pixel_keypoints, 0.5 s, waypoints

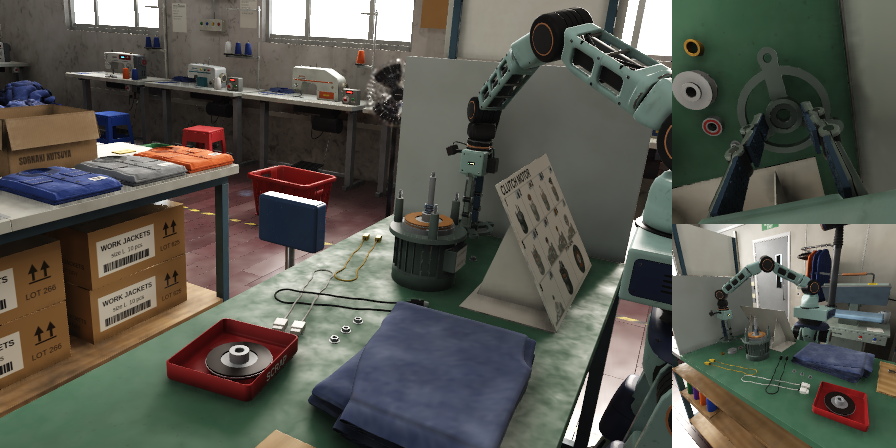R 356 -18 1563, -5 95 31, 52 -24 82, 47. Base. Camera 520, 5 -95 -31

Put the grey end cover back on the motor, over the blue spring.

R631336407621414410629408408 B500500500
